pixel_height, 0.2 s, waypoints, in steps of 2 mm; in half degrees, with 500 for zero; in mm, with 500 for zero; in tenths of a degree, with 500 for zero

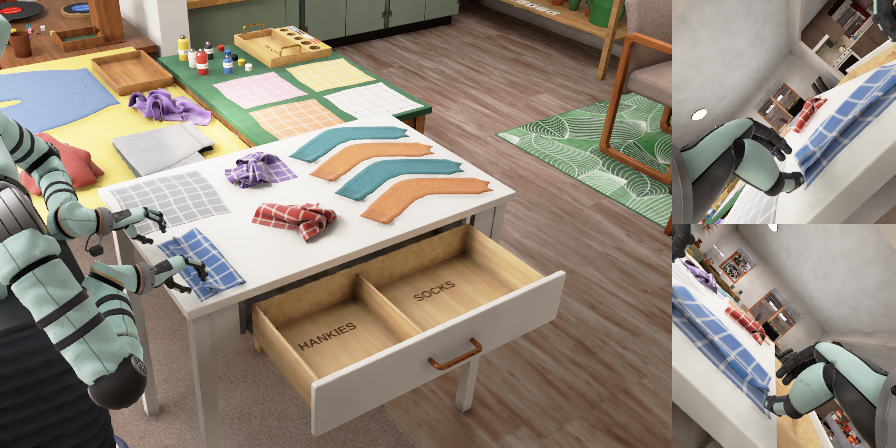R -286 964 1231, 49 81 32, 67 -58 46, 26, tips 13 20 105, 18 59 105, 4 59 105. L -404 964 1410, 49 81 30, -69 58 -43, 26, tips 13 -20 104, 18 -58 105, 3 -59 105. Base. Camera 1853, 1 55 84, 100 -2 0

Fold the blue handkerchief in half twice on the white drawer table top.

R192278450491495511499t500500500i500500500m500500500 L152228450493505512499t500500500i500500500m500499500 B500500500
